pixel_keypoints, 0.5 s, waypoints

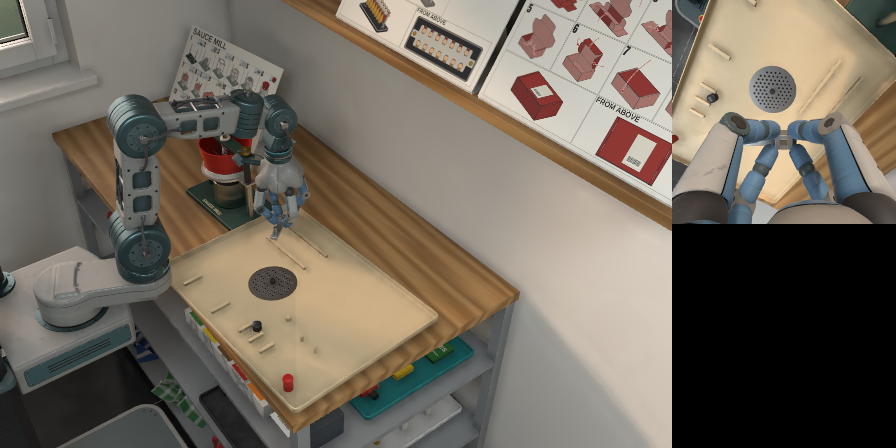R -123 -20 1721, 0 78 62, 87 -30 38, 23, tips 0 -19 156, 19 0 156, 0 23 157, -23 0 157. Base. Camera 1263, 1 -78 -63

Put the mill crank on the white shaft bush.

R433394516431464515440454516t499510495i485501492m497481490r520501490 B500500500
